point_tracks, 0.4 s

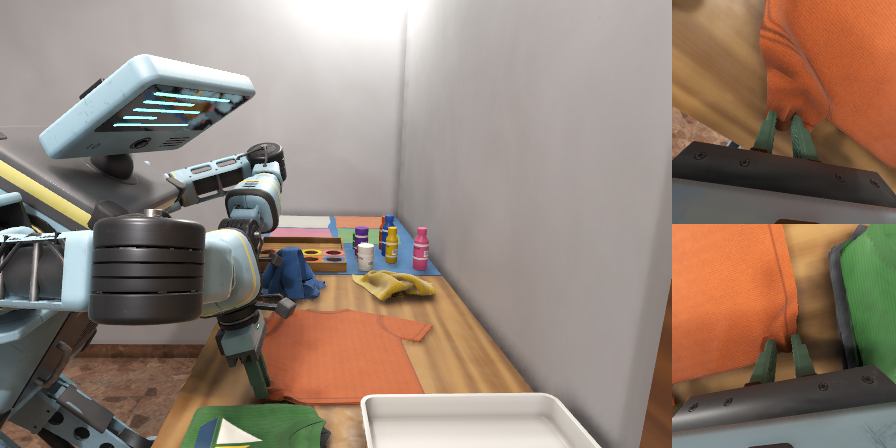R -125 275 764, 25 94 21, 3 21 -98, 22. L -196 224 994, 4 97 24, 47 20 -86, 22. Base. Camera 455, 2 -98 -22
0: (240.4, 321.1, 0.738)
1: (262.8, 377.8, 0.785)
2: (259.5, 391.8, 0.743)
10: (241.7, 273.2, 0.965)
11: (249.4, 328.1, 0.976)
12: (243.6, 320.7, 1.012)
base: (0.000, 0.000, 0.000)

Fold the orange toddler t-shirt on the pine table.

0: (240.6, 321.0, 0.739)
1: (263.7, 374.3, 0.795)
2: (258.7, 395.6, 0.733)
10: (241.9, 273.6, 0.965)
11: (251.1, 330.5, 0.967)
12: (242.3, 319.2, 1.022)
